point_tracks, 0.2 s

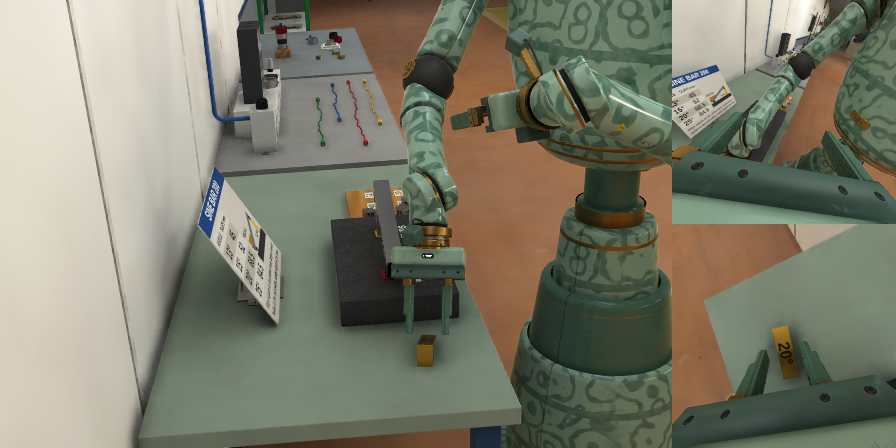R 140 157 1236, -3 99 -12, -98 -1 18, 43. L 229 -156 1149, -25 -2 97, 95 -20 24, 110. Base. Camera 674, -6 -92 -39
0: (428.0, 247.6, 1.250)
1: (447.2, 326.1, 1.231)
2: (405.8, 324.7, 1.242)
10: (536.7, 103.8, 1.033)
11: (535.5, 106.6, 1.165)
12: (453.5, 121.7, 1.133)
base: (0.000, 0.000, 0.000)

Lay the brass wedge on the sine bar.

0: (427.7, 260.8, 1.247)
1: (446.5, 339.8, 1.227)
2: (405.1, 338.0, 1.239)
10: (536.6, 103.7, 1.033)
11: (535.5, 106.6, 1.165)
12: (453.4, 121.7, 1.133)
